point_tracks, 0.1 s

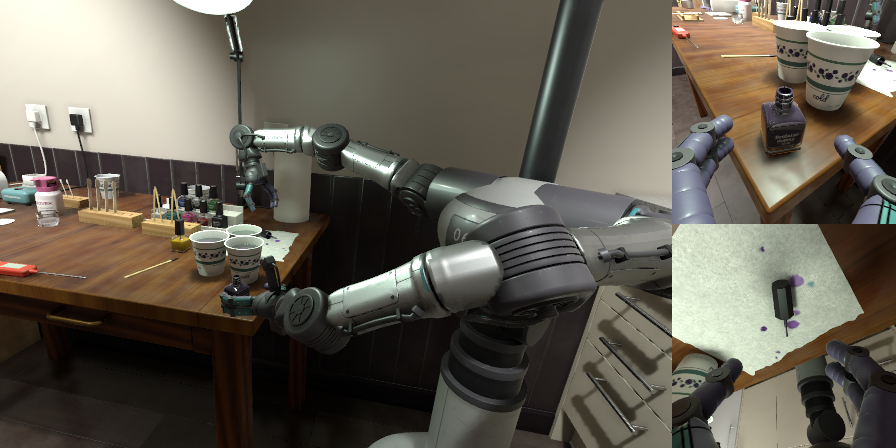R -182 -45 818, 24 97 6, 65 -20 73, 51, tips 0 -32 96, 8 31 97, -8 31 96. L -136 108 506, -68 -3 73, 73 -16 67, 62, tips 0 37 96, 8 -36 97, -8 -36 97. Camera 1047, 7 -95 -30
0: (250.2, 158.1, 0.812)
1: (250.6, 207.4, 0.792)
2: (273.6, 202.7, 0.844)
3: (0.000, -0.032, 0.096)
4: (0.008, 0.031, 0.097)
5: (-0.008, 0.031, 0.096)
10: (292.3, 309.9, 0.418)
11: (270.0, 285.3, 0.534)
12: (221.9, 301.3, 0.479)
13: (0.000, 0.037, 0.096)
14: (0.008, -0.036, 0.097)
15: (-0.008, -0.036, 0.097)

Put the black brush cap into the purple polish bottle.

0: (251.3, 168.4, 0.831)
1: (251.3, 216.5, 0.808)
2: (273.9, 212.0, 0.860)
4: (0.008, 0.031, 0.096)
10: (292.4, 309.9, 0.417)
11: (270.1, 285.2, 0.533)
12: (221.9, 301.2, 0.478)
13: (0.000, 0.038, 0.096)
